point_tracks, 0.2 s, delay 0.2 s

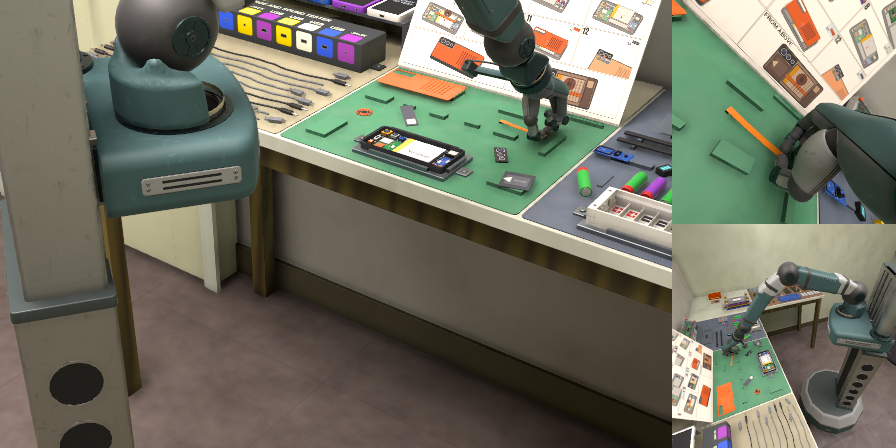R 348 -141 1730, 9 87 48, 72 -39 58, 0, tips 17 35 106, 19 54 108, 7 43 70. Base. Camera 767, 0 -86 -51
0: (545.2, 69.8, 1.672)
1: (541.0, 140.1, 1.724)
2: (548.2, 136.0, 1.735)
3: (0.017, 0.035, 0.106)
4: (0.019, 0.054, 0.108)
5: (0.007, 0.043, 0.070)
base: (0.000, 0.000, 0.000)

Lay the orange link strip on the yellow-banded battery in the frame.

0: (545.7, 66.8, 1.669)
1: (541.3, 137.3, 1.721)
2: (548.6, 133.2, 1.733)
3: (0.017, 0.036, 0.106)
5: (0.007, 0.043, 0.071)
